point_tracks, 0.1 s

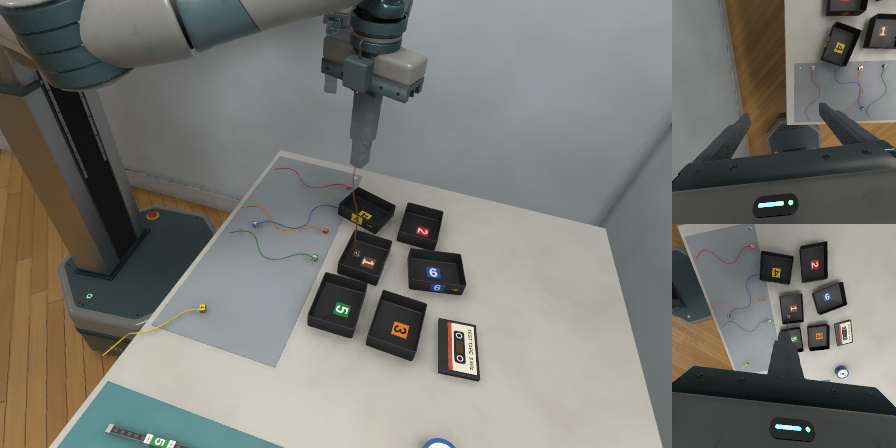R 37 -102 617, -7 72 69, 81 44 -38, 0. L 2 -330 888, -7 72 69, -19 67 -72, 128. Camera 1397, 7 -72 -69
0: (369.4, 79.7, 0.535)
1: (353.7, 153.4, 0.621)
2: (364.7, 158.4, 0.613)
10: (340.3, 13.1, 0.805)
11: (329.2, 86.5, 0.834)
12: (341.7, 59.5, 0.941)

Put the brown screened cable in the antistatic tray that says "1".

0: (349.6, 95.7, 0.532)
1: (336.3, 167.0, 0.619)
2: (347.3, 172.3, 0.612)
10: (339.9, 13.1, 0.804)
11: (328.9, 86.6, 0.834)
12: (341.4, 59.5, 0.940)
